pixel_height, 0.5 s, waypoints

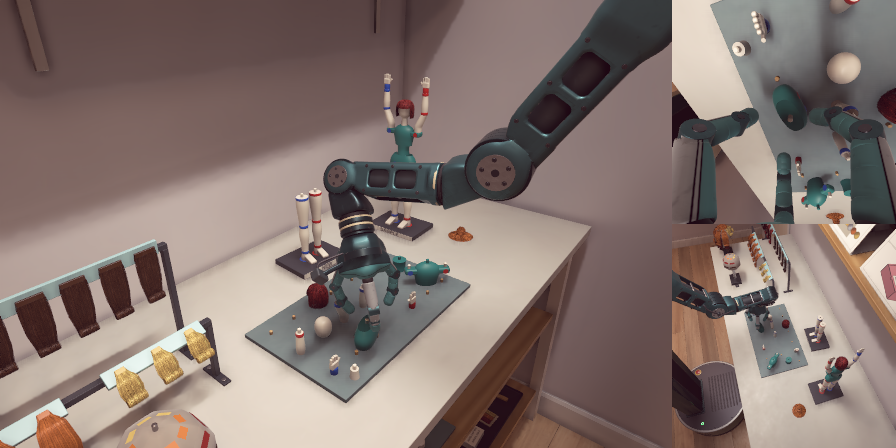R 51 515 700, 14 99 1, -11 0 99, 66, tips 0 -42 152, 36 21 152, -36 21 152. Base. Camera 596, -1 44 90, 100 2 0

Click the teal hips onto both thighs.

R368328036500500500501t500500500i500500500m500500500 B500500500
